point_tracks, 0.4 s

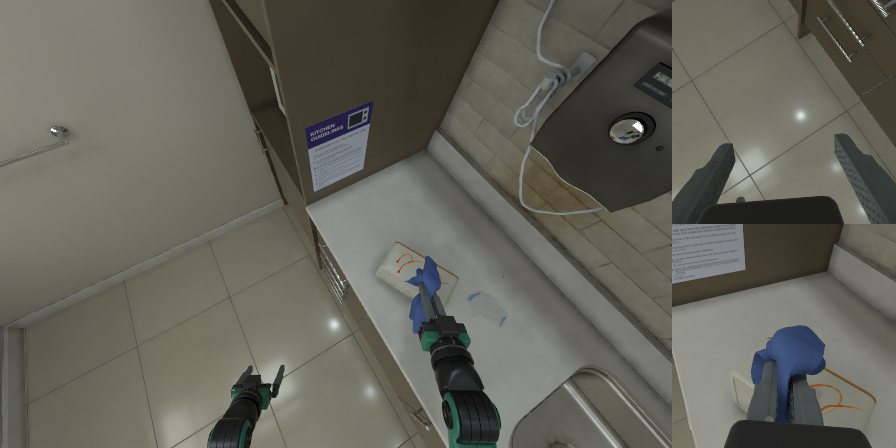R 210 151 579, 3 -56 83, 100 4 -2, 8. L -200 416 714, -1 5 100, 100 -2 1, 80. Base. Camera 840, 0 -44 -90
0: (442.6, 337.3, 0.479)
1: (419.8, 288.5, 0.579)
2: (432.0, 288.9, 0.578)
10: (251.0, 396.1, 0.594)
11: (282.4, 368.8, 0.714)
12: (247.1, 369.6, 0.714)
base: (0.000, 0.000, 0.000)

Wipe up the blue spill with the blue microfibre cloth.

0: (434.7, 335.4, 0.475)
1: (411.1, 286.6, 0.574)
2: (421.6, 286.3, 0.574)
10: (250.9, 396.1, 0.594)
11: (282.4, 368.8, 0.714)
12: (247.2, 369.6, 0.713)
